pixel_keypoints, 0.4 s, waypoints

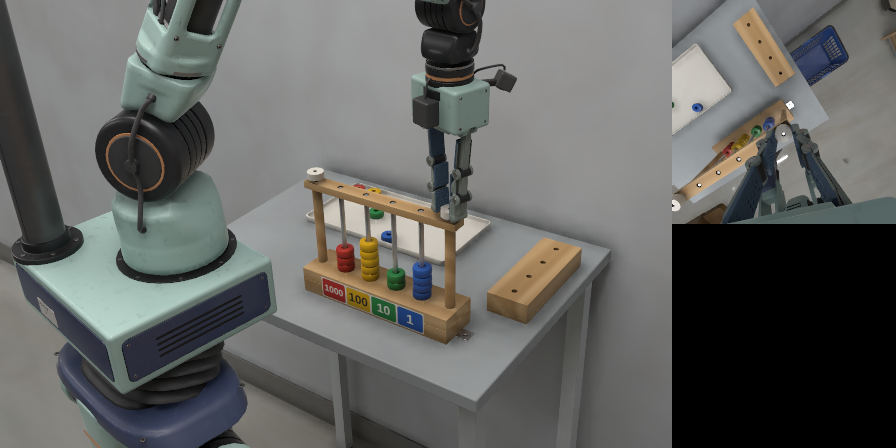R 161 -32 1174, 6 87 49, 54 38 -75, 27. Base. Camera 781, -7 -87 -49

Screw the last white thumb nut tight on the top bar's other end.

R613348502615456500611473505 B500500500
